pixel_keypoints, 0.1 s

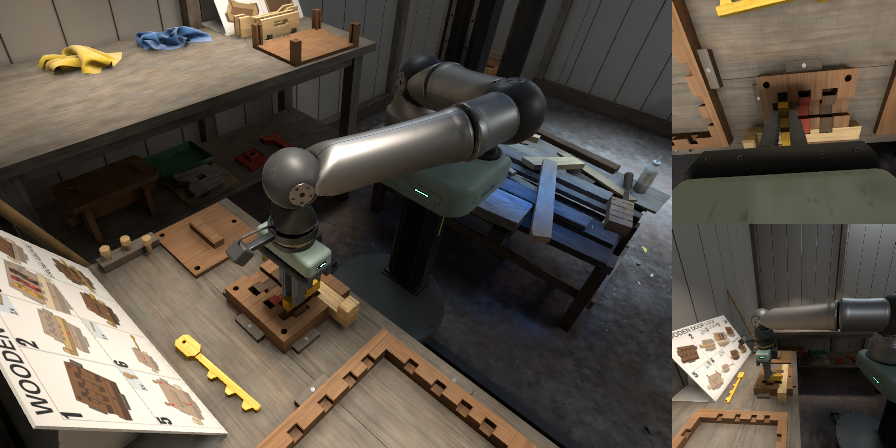R -68 110 702, -6 75 66, -73 -48 48, 13. Base. Camera 622, 6 -75 -66

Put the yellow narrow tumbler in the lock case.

R457522503461608507453597498 B500500500
